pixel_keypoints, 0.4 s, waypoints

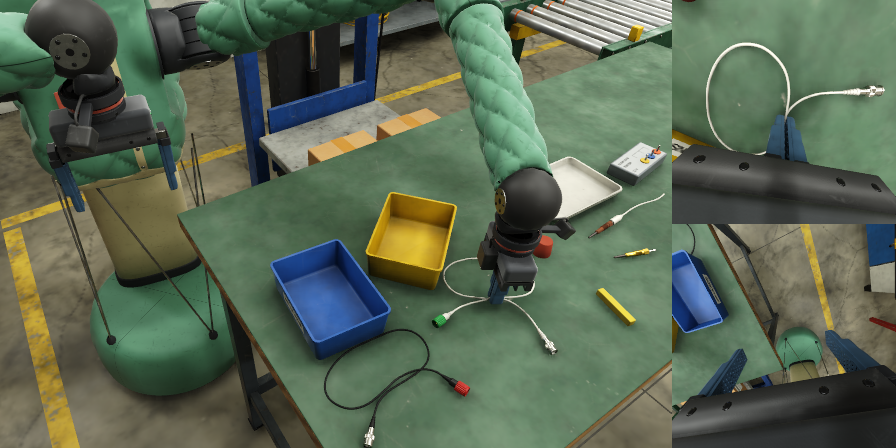R -283 -46 680, -1 74 67, -92 26 -30, 110. L 271 120 852, 0 74 67, 1 67 -74, 2. Camera 680, 0 -74 -67

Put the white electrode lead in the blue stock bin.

R262327500 L692395366670508367671498366
